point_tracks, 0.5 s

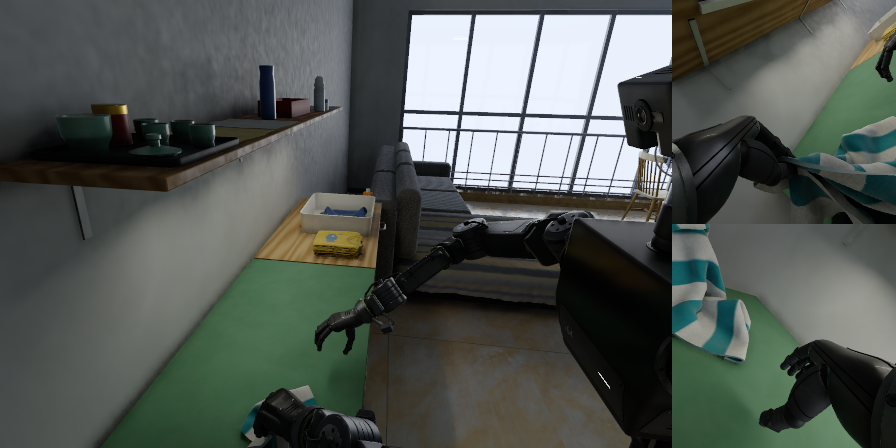R -8 321 964, -28 91 31, -95 -23 -19, 57, tips 13 4 104, 18 74 106, 3 74 105, -10 75 102, -23 76 91. L -103 340 637, -38 70 61, 63 68 -38, 0, tips 12 -30 105, 18 -42 106, 3 -43 107, -10 -38 103, -23 -40 92. Base. Camera 1500, 2 -94 -35
0: (345.5, 308.3, 0.927)
1: (346.1, 349.8, 0.971)
2: (317.5, 344.7, 0.957)
3: (0.013, 0.004, 0.104)
4: (0.018, 0.074, 0.106)
5: (0.003, 0.074, 0.105)
6: (-0.010, 0.075, 0.102)
7: (-0.023, 0.076, 0.091)
10: (296.8, 393.0, 0.564)
11: (278.1, 427.6, 0.633)
12: (271.5, 417.3, 0.641)
13: (0.012, -0.030, 0.105)
14: (0.018, -0.042, 0.106)
15: (0.003, -0.043, 0.107)
16: (-0.010, -0.038, 0.103)
17: (-0.023, -0.040, 0.092)
base: (0.000, 0.000, 0.000)

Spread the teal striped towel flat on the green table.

0: (345.5, 308.3, 0.927)
1: (346.2, 349.8, 0.971)
2: (317.5, 344.7, 0.957)
5: (0.003, 0.075, 0.105)
7: (-0.023, 0.077, 0.092)
10: (305.1, 333.9, 0.528)
11: (286.6, 383.1, 0.591)
12: (278.5, 373.5, 0.599)
13: (0.020, -0.076, 0.074)
14: (0.014, -0.015, 0.090)
15: (0.005, -0.026, 0.098)
17: (-0.024, -0.041, 0.092)
